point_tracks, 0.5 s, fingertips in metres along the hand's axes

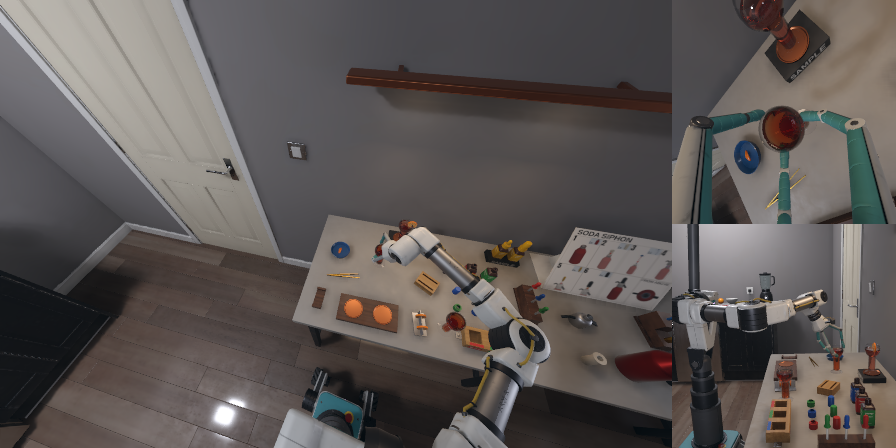R 210 125 1017, -4 13 99, 7 99 -12, 58, tips 0 -39 199, 29 17 199, -29 18 200. Base. Camera 982, 0 -62 -78
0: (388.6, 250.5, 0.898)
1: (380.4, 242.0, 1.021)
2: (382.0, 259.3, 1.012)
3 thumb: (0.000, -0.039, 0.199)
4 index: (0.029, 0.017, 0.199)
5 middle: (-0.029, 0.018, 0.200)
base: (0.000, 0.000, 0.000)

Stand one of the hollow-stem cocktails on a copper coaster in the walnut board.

0: (388.8, 249.1, 0.877)
1: (380.6, 242.3, 1.000)
2: (382.1, 256.5, 0.992)
3 thumb: (0.000, -0.022, 0.196)
4 index: (0.006, 0.004, 0.193)
5 middle: (-0.005, 0.003, 0.193)
